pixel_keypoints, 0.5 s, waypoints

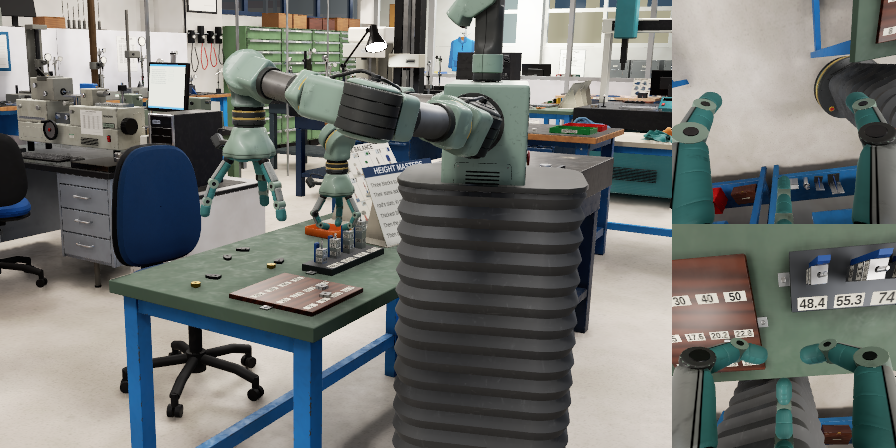R 2 12 2050, 0 98 22, 92 -8 38, 39, tips 0 -28 132, 24 14 133, -24 14 133. L -157 -30 1422, -1 98 21, 22 -21 95, 142, tips 0 82 147, 71 -41 147, -71 -41 147. Base. Camera 582, 1 -98 -22

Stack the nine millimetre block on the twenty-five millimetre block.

R488455445477527446499524445t500500500i500500500m500500500 L413377499428462499399487499 B500500500
